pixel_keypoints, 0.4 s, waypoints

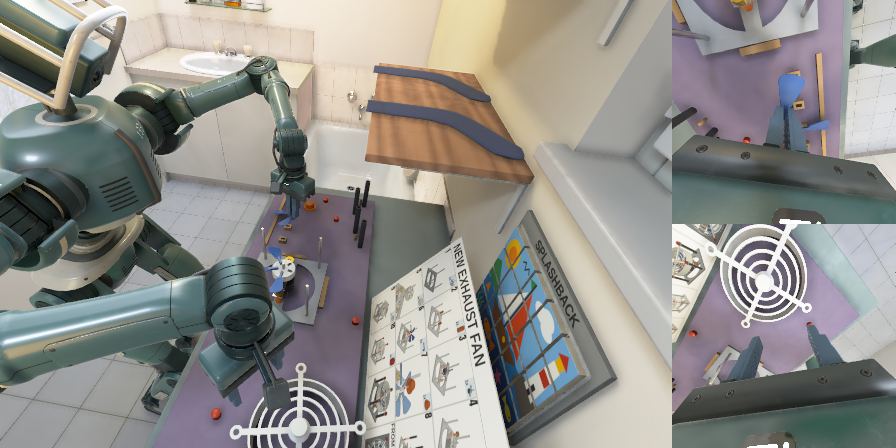R -118 228 474, -8 74 66, -69 44 -57, 63. L -117 -32 886, -7 75 65, -84 -40 38, 4. Base. Camera 675, 7 -74 -66

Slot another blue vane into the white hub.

R411666501 L454441419452499421459499432 B500500500
